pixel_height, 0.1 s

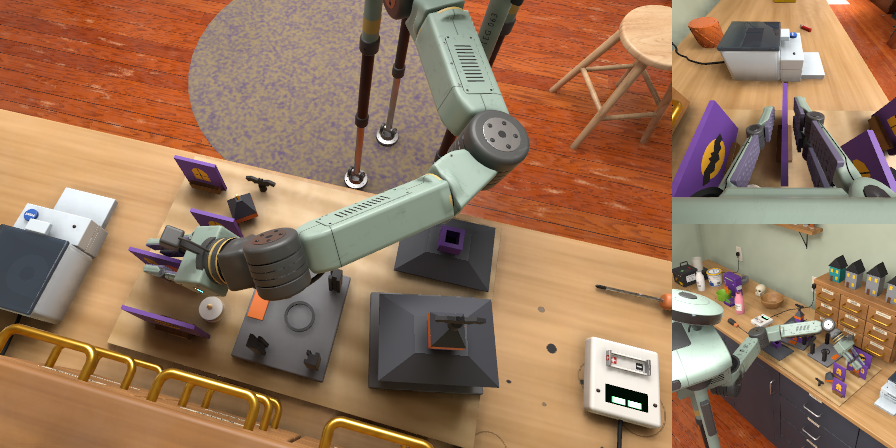R -272 632 223, -81 54 21, 25 0 97, 24. Base. Camera 713, -1 91 41, 100 1 0

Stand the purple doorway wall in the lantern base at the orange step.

R160258082500500500500 B500500500
